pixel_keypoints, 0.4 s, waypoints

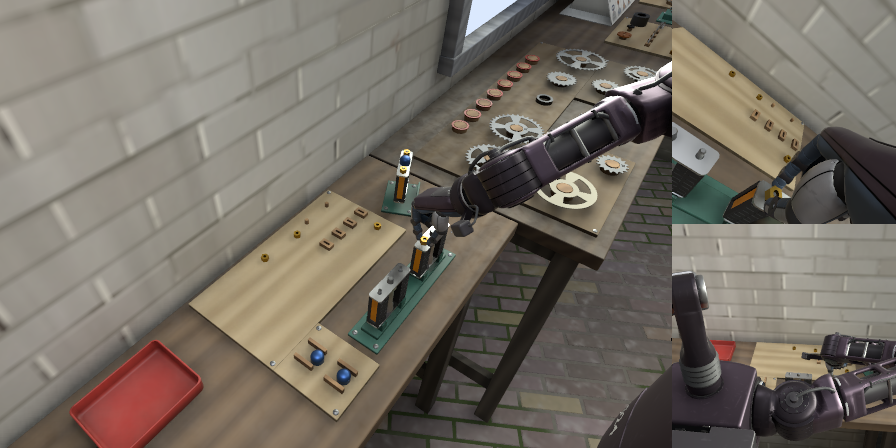R 150 22 779, -1 71 70, -68 -52 52, 2, tips 12 29 105, 15 50 107, 5 38 59, -8 35 52, -18 34 47. Base. Camera 1536, 1 -71 -70

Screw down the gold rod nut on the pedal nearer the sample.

R599435499595525497582512502t502496500i499505500m500500499r500500500l500500499 B500500500
